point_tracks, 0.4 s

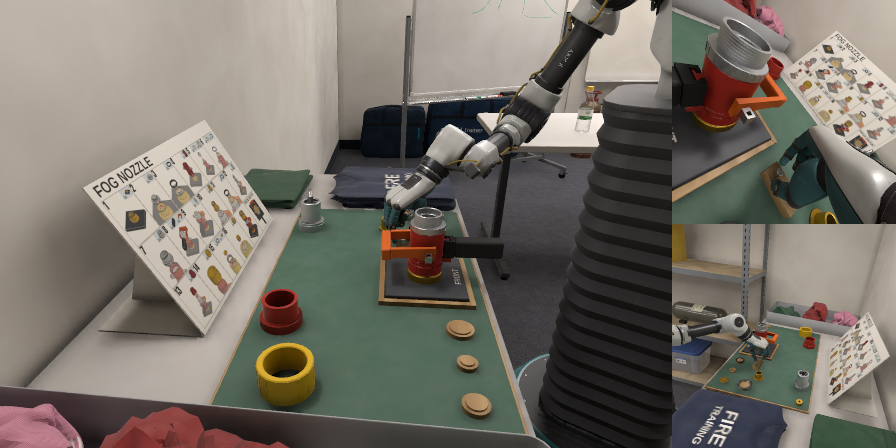R 146 28 997, -5 92 39, -92 11 -38, 10, tips 15 29 125, 15 65 125, 6 44 75, -10 40 66, -22 39 60. Base. Camera 490, -2 -91 -42
0: (408.0, 183.4, 0.950)
1: (407.6, 234.8, 1.003)
2: (395.6, 236.4, 0.991)
3: (0.015, 0.029, 0.125)
4: (0.015, 0.065, 0.125)
5: (0.006, 0.044, 0.075)
6: (-0.010, 0.040, 0.066)
7: (-0.022, 0.039, 0.060)
base: (0.000, 0.000, 0.000)

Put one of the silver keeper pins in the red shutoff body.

0: (408.1, 183.4, 0.950)
1: (405.6, 235.1, 1.001)
2: (397.7, 236.1, 0.993)
3: (0.015, 0.038, 0.125)
4: (0.015, 0.057, 0.125)
5: (0.006, 0.043, 0.075)
6: (-0.010, 0.040, 0.067)
